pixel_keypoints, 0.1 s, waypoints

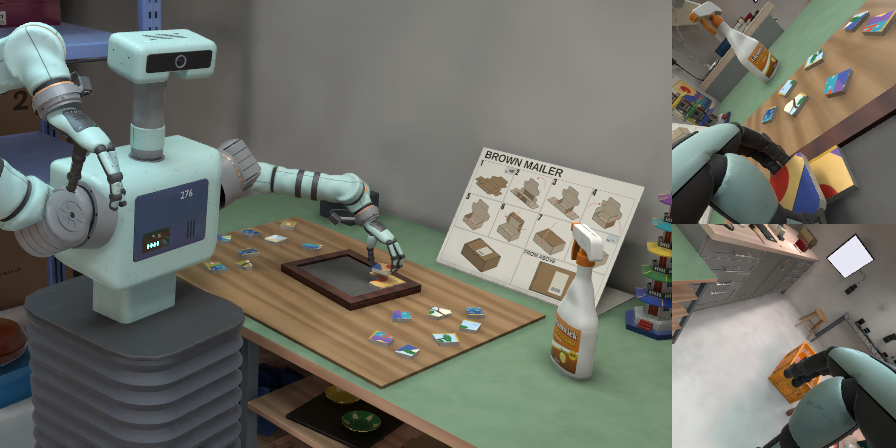R -326 -42 1230, -5 95 32, 79 23 -57, 81, tips 13 -10 103, 18 89 104, 3 90 105. L 116 103 2235, 4 96 27, -81 -12 57, 49, tips 13 -9 105, 18 -70 105, 4 -70 105. Base. Camera 874, 5 -95 -32

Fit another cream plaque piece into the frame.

R256321500236441500284464500 L538491503531558501549563503t500488499i500507499m500504499 B500500500
